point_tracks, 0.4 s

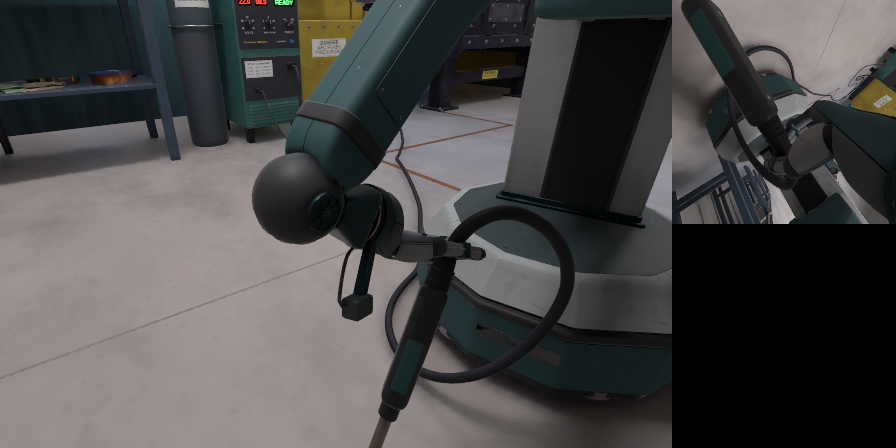R 152 32 456, 98 14 14, -15 8 98, 20, tips 18 24 125, 20 39 113, 4 78 125. Base. Camera 610, -2 -89 -45
0: (364.6, 236.2, 0.439)
1: (469.3, 249.4, 0.437)
2: (453.5, 249.8, 0.476)
3: (0.018, 0.024, 0.125)
4: (0.020, 0.039, 0.113)
5: (0.004, 0.078, 0.125)
base: (0.000, 0.000, 0.000)

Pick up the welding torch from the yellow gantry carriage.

0: (363.7, 235.5, 0.439)
1: (467.5, 248.7, 0.439)
2: (453.6, 249.1, 0.473)
3: (0.020, 0.028, 0.125)
4: (0.020, 0.038, 0.113)
5: (0.004, 0.078, 0.126)
